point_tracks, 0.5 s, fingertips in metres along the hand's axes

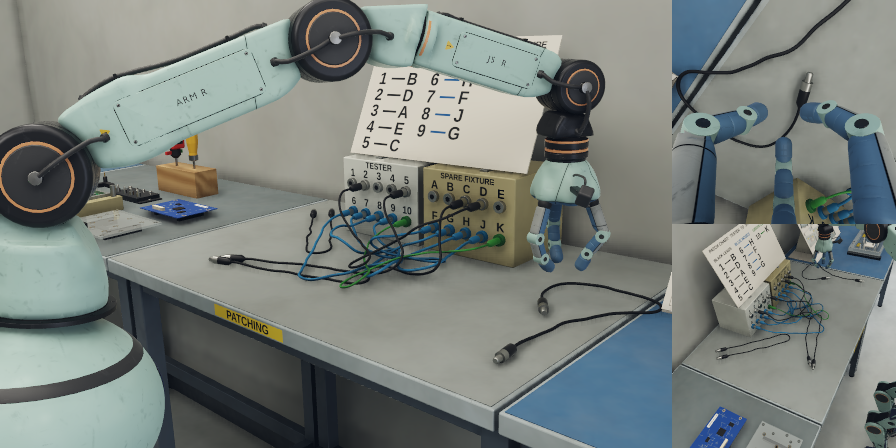R 333 51 1056, 5 96 26, -86 -10 51, 36, tips 0 -26 147, 22 13 146, -23 13 147. Base. Camera 415, -4 -96 -26
0: (564.1, 177.8, 1.025)
1: (580.7, 260.1, 1.042)
2: (542.0, 255.6, 1.070)
3 thumb: (0.000, -0.026, 0.147)
4 index: (0.022, 0.013, 0.146)
5 middle: (-0.023, 0.013, 0.147)
base: (0.000, 0.000, 0.000)

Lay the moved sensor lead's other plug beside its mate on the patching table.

0: (551.7, 193.9, 1.028)
1: (568.8, 274.6, 1.049)
2: (529.5, 271.6, 1.070)
3 thumb: (0.000, -0.027, 0.147)
5 middle: (-0.022, 0.013, 0.147)
